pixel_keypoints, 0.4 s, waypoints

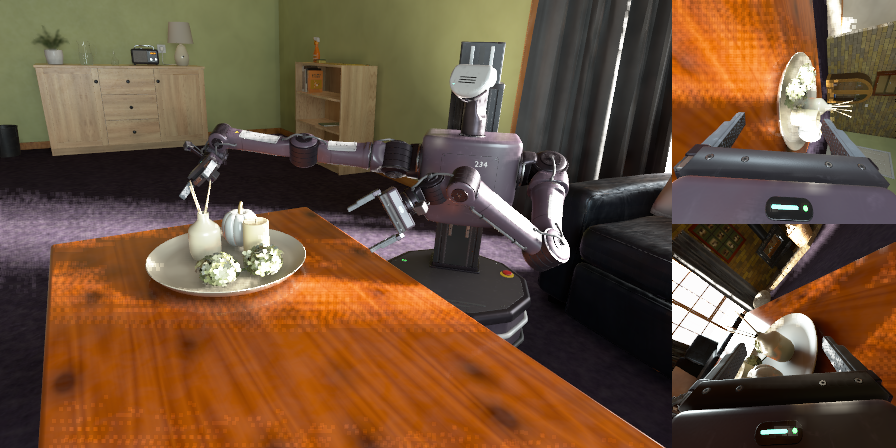R -436 -121 1390, -11 59 -80, -72 51 47, 110. L 69 11 1156, -87 48 5, -48 -86 -17, 110. Camera 555, 3 -93 -36

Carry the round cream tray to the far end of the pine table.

done
